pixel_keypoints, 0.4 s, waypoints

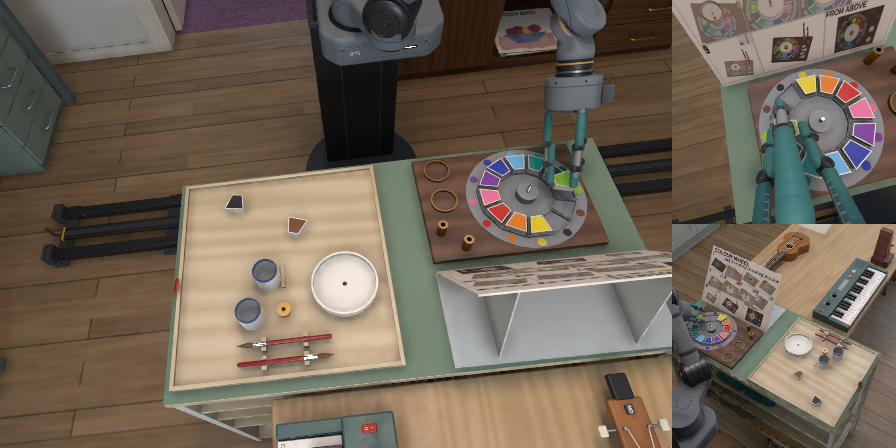R 472 -96 940, 9 94 32, -86 23 -45, 44. Base. Camera 880, -7 -50 -87

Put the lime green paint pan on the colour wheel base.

R734346510740429506724437510
